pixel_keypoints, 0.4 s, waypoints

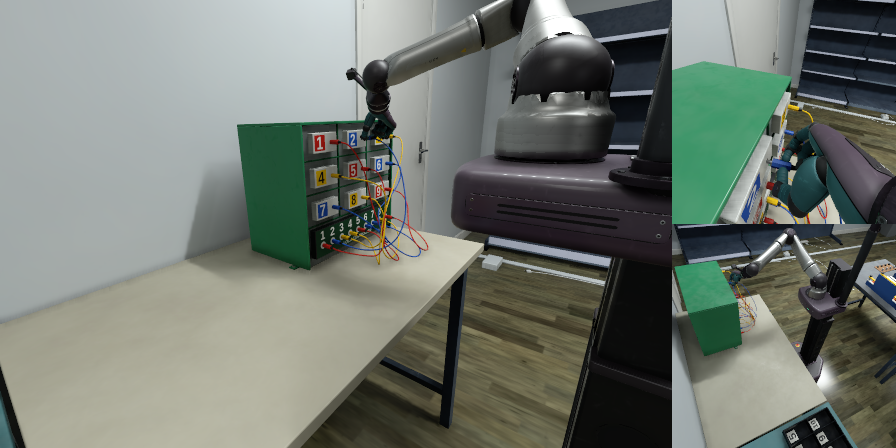R 102 -260 1008, -33 71 62, 67 -28 68, 2, tips 18 34 106, 19 56 108, 7 45 62, -10 43 56, -22 42 51. Base. Camera 418, -3 -95 -31

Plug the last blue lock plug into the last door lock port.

R546322501529376505531375498t504516491i503485490m500499501r499500500l501499501 B500500500
